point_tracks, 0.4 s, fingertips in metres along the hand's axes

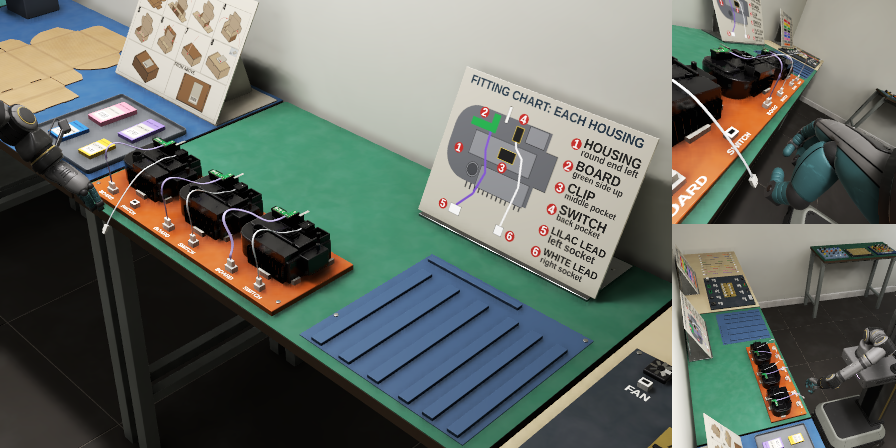R -477 -34 1963, 27 65 71, 69 39 -61, 10, tips 14 23 90, 14 56 92, 6 36 62. Base. Camera 1079, -1 -84 -55
0: (65.6, 164.0, 1.878)
1: (89.7, 203.0, 1.972)
2: (98.0, 208.7, 1.954)
3 thumb: (0.014, 0.023, 0.090)
4 index: (0.014, 0.056, 0.092)
5 middle: (0.006, 0.036, 0.062)
base: (0.000, 0.000, 0.000)

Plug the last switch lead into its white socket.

0: (68.1, 167.3, 1.866)
1: (91.0, 206.8, 1.961)
2: (99.6, 212.7, 1.942)
3 thumb: (0.014, 0.023, 0.091)
